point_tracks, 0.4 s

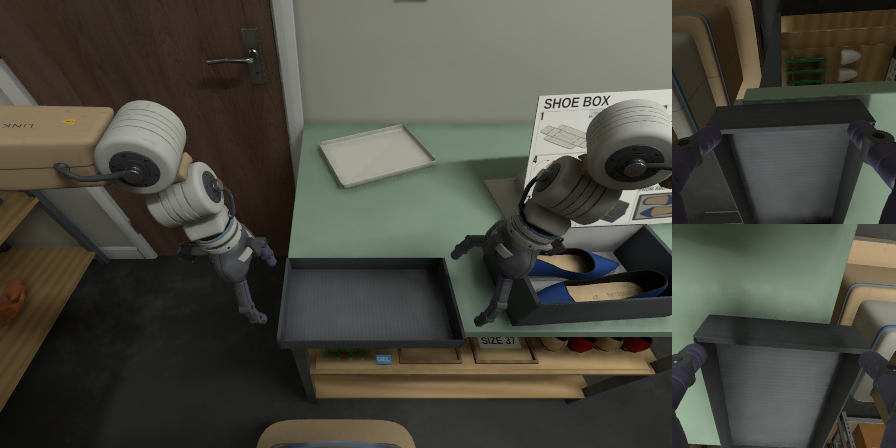R 236 108 550, -23 63 74, 5 77 -64, 115, tips 0 -66 146, 0 65 147. L -124 111 545, 24 62 75, 1 -77 64, 95, tips 0 56 146, 0 -55 147. Base. Head 0 50. Camera 1374, 0 -64 -77
0: (511.4, 244.2, 0.461)
1: (456.0, 252.2, 0.593)
2: (480.7, 319.9, 0.507)
3: (0.000, -0.066, 0.146)
4: (0.000, 0.065, 0.147)
10: (231.9, 247.9, 0.456)
11: (269.6, 258.6, 0.582)
12: (259.3, 317.3, 0.509)
13: (0.000, 0.056, 0.146)
14: (0.000, -0.055, 0.147)
base: (0.000, 0.000, 0.000)
head: (0.001, 0.871)

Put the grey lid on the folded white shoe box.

0: (518.9, 244.8, 0.463)
1: (462.1, 252.7, 0.595)
2: (486.0, 320.3, 0.507)
10: (231.0, 247.6, 0.455)
11: (268.3, 258.6, 0.582)
12: (260.0, 317.0, 0.508)
13: (0.000, 0.057, 0.146)
